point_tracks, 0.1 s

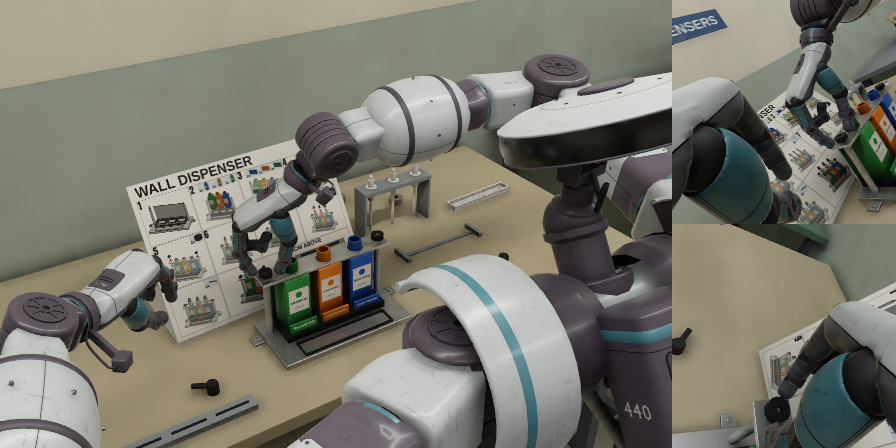R -124 74 1254, 3 84 53, -100 2 3, 14, tips 21 34 153, 23 83 155, 8 54 92. L -260 122 1074, 20 40 89, -26 90 -35, 4, tips 21 -41 153, 24 -76 155, 8 -54 93. Base. Camera 1671, -2 -85 -52
0: (258.4, 206.4, 1.190)
1: (274.0, 264.8, 1.253)
2: (254.8, 265.1, 1.254)
3: (0.021, 0.034, 0.153)
4: (0.023, 0.083, 0.155)
5: (0.008, 0.054, 0.092)
10: (125.4, 277.6, 0.966)
11: (159.7, 311.8, 1.069)
12: (165.2, 296.6, 1.078)
13: (0.021, -0.041, 0.153)
14: (0.024, -0.076, 0.155)
15: (0.008, -0.054, 0.093)
base: (0.000, 0.000, 0.000)

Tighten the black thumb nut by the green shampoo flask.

0: (257.5, 206.2, 1.192)
1: (272.8, 263.5, 1.259)
2: (253.9, 267.1, 1.251)
10: (125.3, 277.7, 0.966)
11: (159.6, 312.0, 1.069)
12: (165.1, 296.7, 1.078)
14: (0.023, -0.076, 0.155)
